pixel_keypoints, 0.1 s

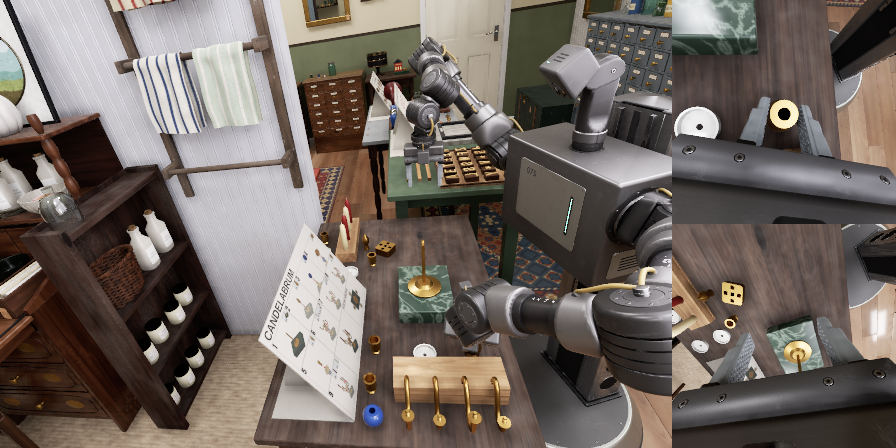R 270 -128 1103, 15 85 51, 96 -1 -28, 76. L 326 266 861, 35 39 85, 91 8 -41, 34. Base. Camera 780, -15 -85 -51

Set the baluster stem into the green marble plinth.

R586380500 L633654500644667503626662496 B500500500
